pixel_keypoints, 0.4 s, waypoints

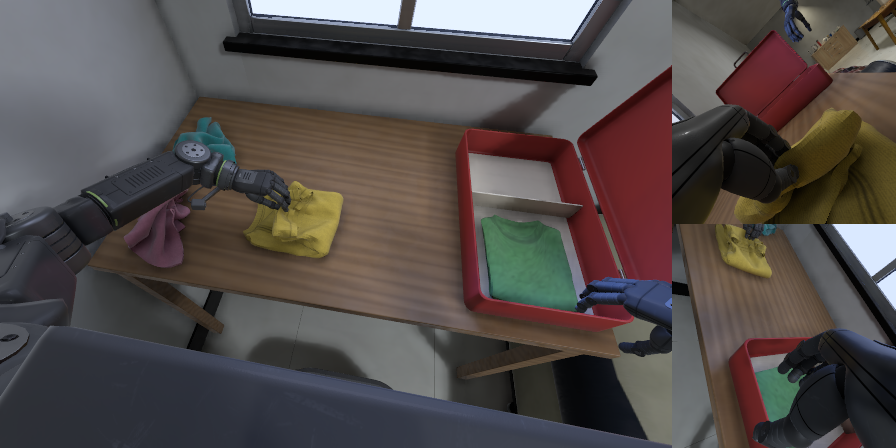R 371 140 406, -1 53 85, -50 -74 45, 50, tips 12 8 104, 18 71 105, 3 70 105, -11 71 103, -23 73 92. L -126 -38 673, 51 52 69, -85 15 51, 0, tips 14 -38 102, 18 -52 106, 3 -49 105, -11 -45 103, -24 -46 92. Base. Head 10 58. Camera 611, 0 -53 -85

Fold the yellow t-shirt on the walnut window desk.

R854609500793687498744615503t500499500i500500500m500500500r500500500l500500500 L402428518438477512442475517t501486493i499515494m500504498r500499500 B500500500 E499500
